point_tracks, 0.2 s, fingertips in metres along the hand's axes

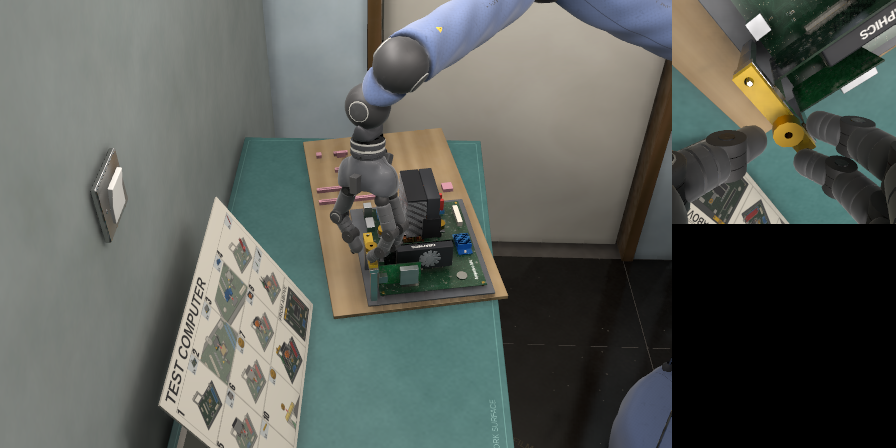R 57 40 1473, 2 90 45, 84 23 -49, 24, tips 0 -24 176, 15 25 178, -15 18 177. Base. Camera 1939, -3 -74 -67
0: (366.8, 184.0, 1.419)
1: (356.4, 242.2, 1.483)
2: (377.2, 248.0, 1.462)
3 thumb: (0.000, -0.024, 0.176)
4 index: (0.015, 0.025, 0.178)
5 middle: (-0.015, 0.018, 0.177)
base: (0.000, 0.000, 0.000)

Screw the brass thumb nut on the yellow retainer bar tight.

0: (367.8, 183.5, 1.419)
1: (357.2, 241.7, 1.483)
2: (378.2, 247.6, 1.462)
4 index: (0.015, 0.023, 0.178)
5 middle: (-0.015, 0.022, 0.177)
